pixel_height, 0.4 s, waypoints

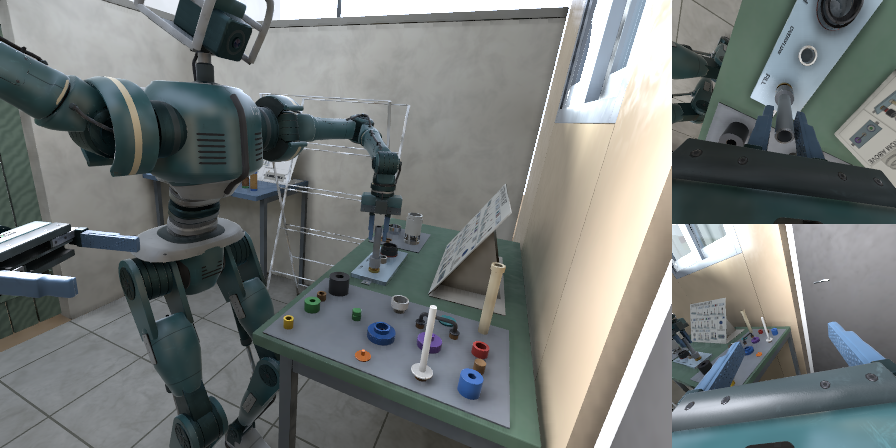R -272 194 379, 100 4 -1, -1 0 -100, 110. L 143 336 930, 0 100 -1, 99 0 -14, 28. Base. Camera 458, 2 31 95, 100 -7 0

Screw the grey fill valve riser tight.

R100261264 L377235122500500500472 B500500500
